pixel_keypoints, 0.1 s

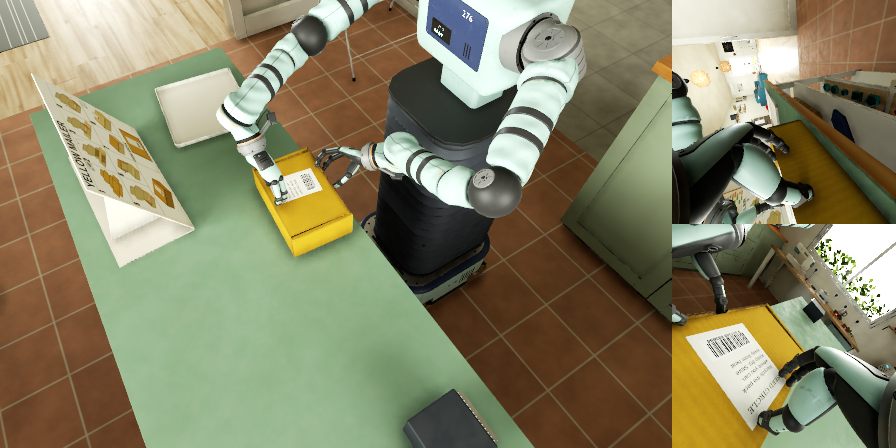R -146 -79 1105, 0 57 82, 56 68 -47, 47, tips 13 9 104, 18 70 106, 0 67 105. L -17 -121 1161, -70 64 32, 47 75 -46, 51, tips 17 -9 105, 18 -70 106, -5 -75 104. Base. Camera 1775, -1 -56 -83

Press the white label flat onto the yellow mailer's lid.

R430400501429437503444466500t501501500i500500499m503503500 L525379501496440504486417498t490500499i498499499m514509503 B500500500
